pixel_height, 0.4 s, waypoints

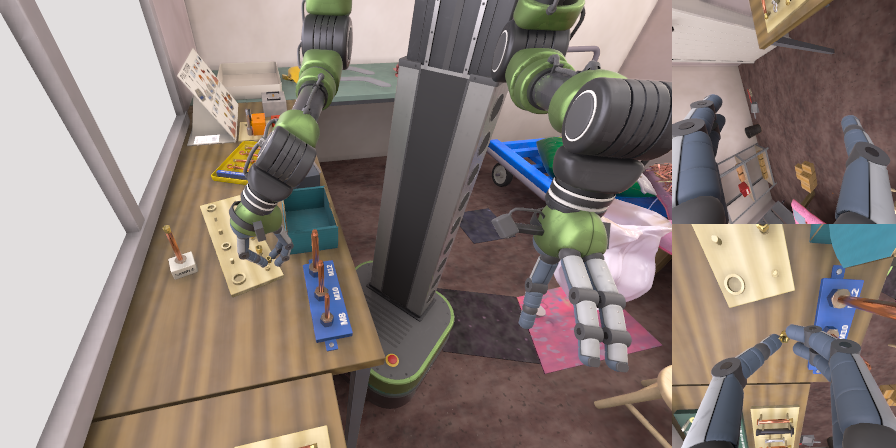R -132 475 438, 5 100 7, 94 -7 34, 8, tips 0 -11 147, 12 11 145, -12 17 146. L 261 329 194, -13 70 -70, 13 71 69, 126, tips 0 75 145, 12 -74 147, -12 -74 147. Base. Camera 601, 1 65 76, 100 -1 0

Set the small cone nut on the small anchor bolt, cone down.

R307273143499438499492t500502499i500497498m500500500 L556330273 B500500500
